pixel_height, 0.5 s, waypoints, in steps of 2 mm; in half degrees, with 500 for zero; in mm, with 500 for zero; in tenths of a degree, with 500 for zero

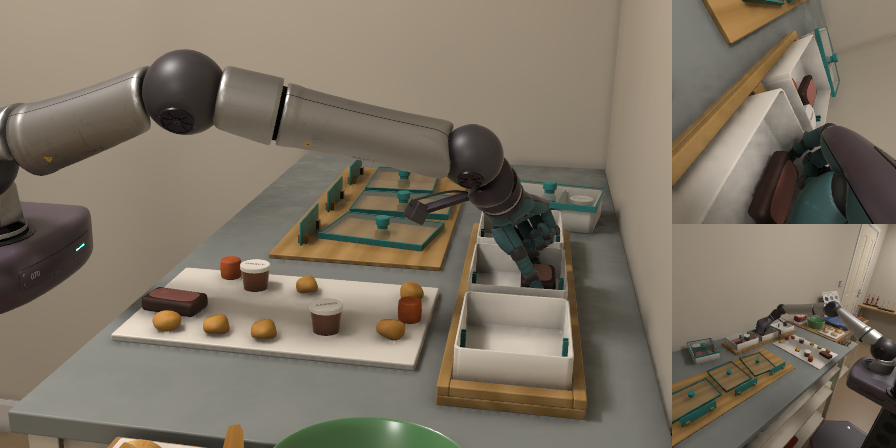R 275 432 1164, 48 87 -10, 21 0 98, 47, tips 15 5 124, 15 90 125, 7 44 72, -10 40 64, -21 39 58. Base. Camera 1322, 0 30 96, 100 0 0

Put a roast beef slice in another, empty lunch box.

R535279440500500500509t500494500i500505500m500500501r500500500l500500499 B500500500
